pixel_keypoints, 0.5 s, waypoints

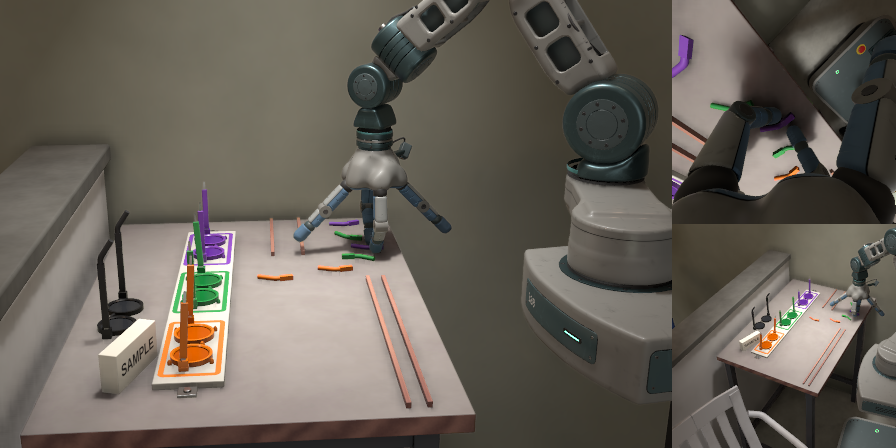R 63 26 1470, 0 95 31, 17 30 -94, 18, tips 0 -18 157, 124 0 138, 0 19 157, -124 0 138. Base. Camera 494, 0 -95 -31

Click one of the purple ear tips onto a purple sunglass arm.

R537419500535519495537525506t500510500i500500500m500490500r500500500
